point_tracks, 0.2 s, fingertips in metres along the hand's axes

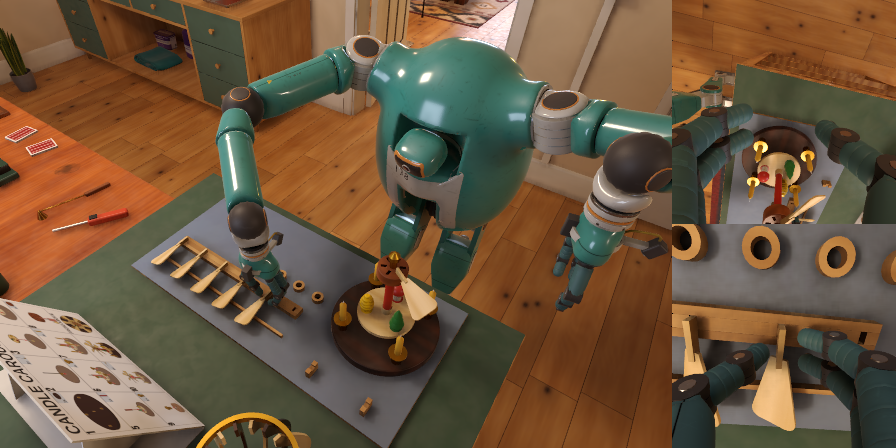R -157 157 999, 4 70 72, 89 30 -34, 22, tips 0 -21 146, 12 19 147, -12 19 146. L 355 96 686, -1 72 70, -43 63 -65, 50, tips 0 34 145, 12 -33 147, -12 -33 147. Base. Camera 850, 0 -72 -69
0: (256.7, 258.6, 0.913)
1: (257.6, 289.4, 1.006)
2: (273.4, 296.0, 0.992)
3 thumb: (0.000, -0.021, 0.146)
4 index: (0.012, 0.019, 0.147)
5 middle: (-0.012, 0.019, 0.146)
10: (596.9, 230.4, 0.602)
11: (562.1, 301.7, 0.663)
12: (566.5, 269.4, 0.708)
13 thumb: (0.000, 0.034, 0.145)
14 index: (0.012, -0.033, 0.147)
15 middle: (-0.012, -0.033, 0.147)
base: (0.000, 0.000, 0.000)

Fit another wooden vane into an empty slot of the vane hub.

0: (256.6, 259.4, 0.914)
1: (257.5, 290.1, 1.007)
2: (273.2, 296.7, 0.993)
3 thumb: (0.000, -0.020, 0.146)
10: (596.9, 230.3, 0.602)
11: (562.1, 301.8, 0.663)
12: (566.5, 269.2, 0.708)
